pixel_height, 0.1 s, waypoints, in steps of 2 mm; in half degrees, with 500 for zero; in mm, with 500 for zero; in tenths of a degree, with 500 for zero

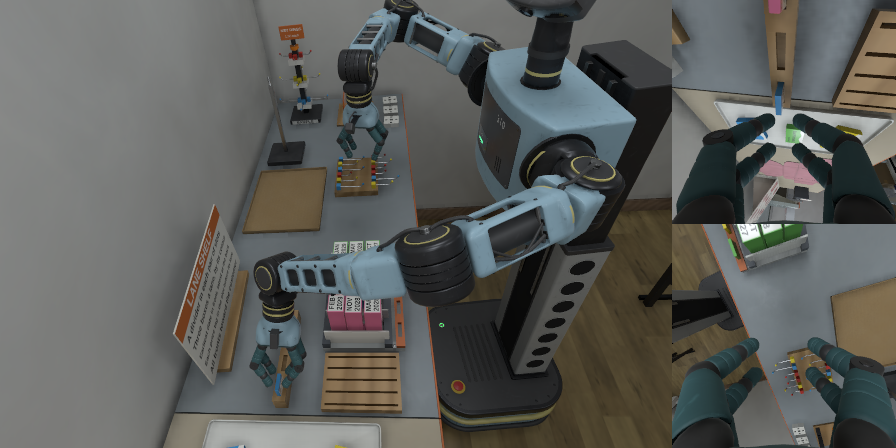R 2 584 856, 0 100 0, -95 0 32, 49, tips 19 -33 131, 19 32 131, -19 32 131, -19 -33 131. L -203 750 353, -14 88 -46, 99 13 -6, 17, tips 19 17 131, 19 -17 131, -19 -17 131, -19 17 131. Base. Camera 1656, -8 70 71, 99 12 0

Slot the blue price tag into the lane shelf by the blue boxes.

R363149536500500501501t500500500i500500500m500500500r500499500 L273381447499501501499t500500500i500500500m500500500r500500500 B499500500
